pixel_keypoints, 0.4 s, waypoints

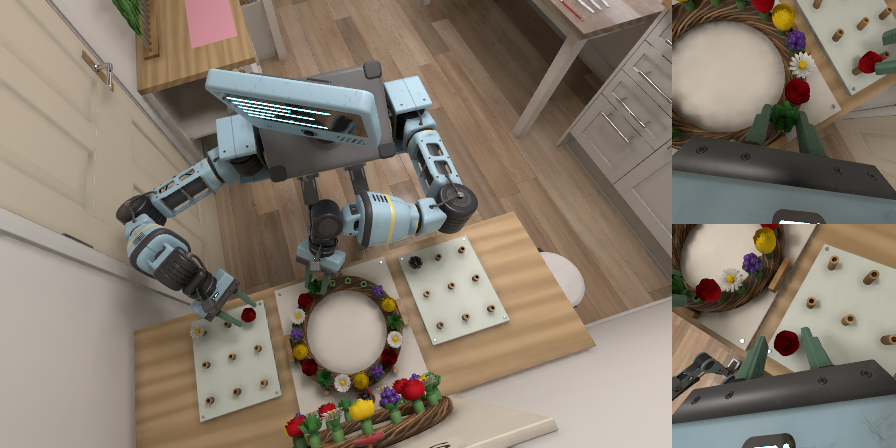R -236 228 836, 56 61 56, -55 78 -30, 47. L -52 161 848, -15 83 54, -91 -33 25, 35. Base. Camera 910, -10 -42 -90

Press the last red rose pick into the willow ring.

R376599524418616521403649522 L486539513473587511488597514 B500500500
